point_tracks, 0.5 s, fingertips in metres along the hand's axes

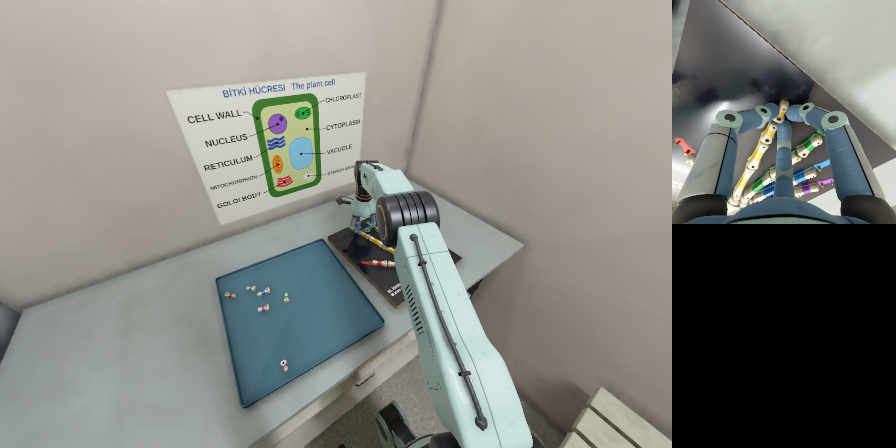R 95 20 930, -2 76 65, 74 -43 52, 11, tips 0 -15 146, 10 6 145, -12 8 145. Base. Camera 646, 0 -77 -64
0: (362.0, 203.4, 0.852)
1: (356.4, 229.9, 0.922)
2: (361.8, 226.4, 0.938)
3 thumb: (0.000, -0.015, 0.146)
4 index: (0.010, 0.006, 0.145)
5 middle: (-0.012, 0.008, 0.145)
base: (0.000, 0.000, 0.000)

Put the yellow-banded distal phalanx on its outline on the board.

0: (362.0, 203.5, 0.852)
1: (355.7, 230.3, 0.920)
2: (362.4, 226.0, 0.940)
3 thumb: (0.000, -0.019, 0.146)
4 index: (0.014, 0.008, 0.145)
5 middle: (-0.016, 0.010, 0.146)
